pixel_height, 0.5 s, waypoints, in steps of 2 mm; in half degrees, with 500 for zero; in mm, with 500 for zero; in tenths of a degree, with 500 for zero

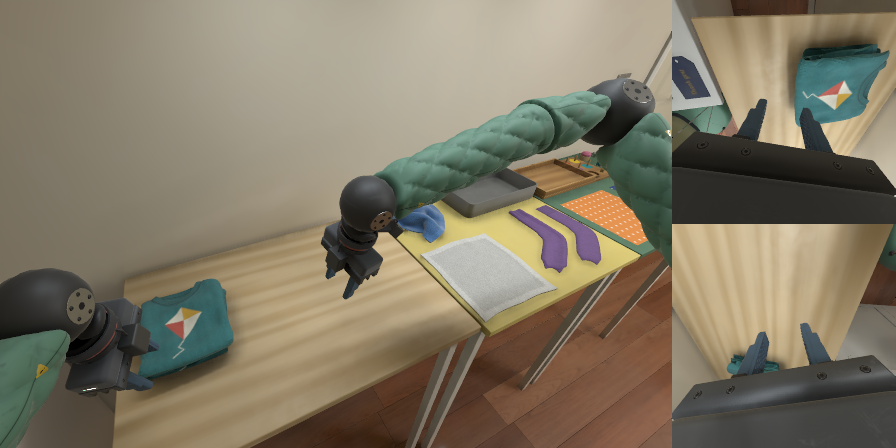R 11 472 438, -19 97 11, 62 21 -76, 46. L -295 477 266, 6 97 25, -19 -23 95, 47. Base. Camera 1464, 0 60 80, 100 -1 0

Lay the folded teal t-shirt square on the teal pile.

R381253502497488488503 L153355501489517505500 B500500500
